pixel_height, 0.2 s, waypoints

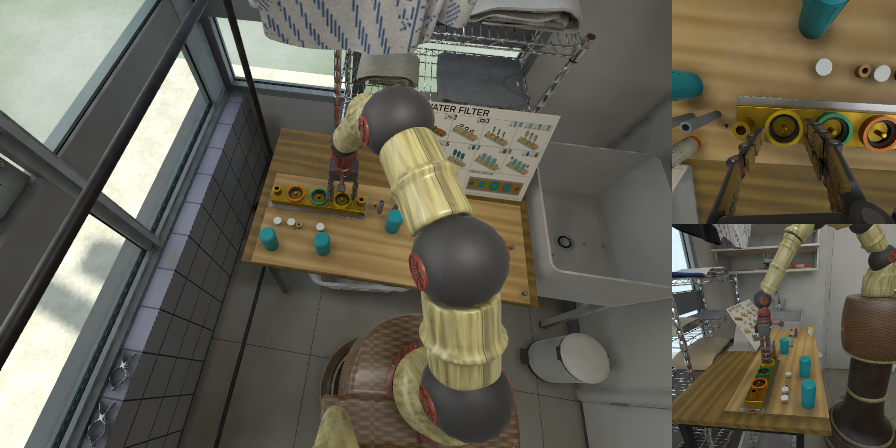R 26 980 595, 0 100 0, -100 0 5, 62. Base. Camera 1070, 0 90 44, 100 0 0

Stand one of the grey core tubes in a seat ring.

R344191116500500500470 B500500500
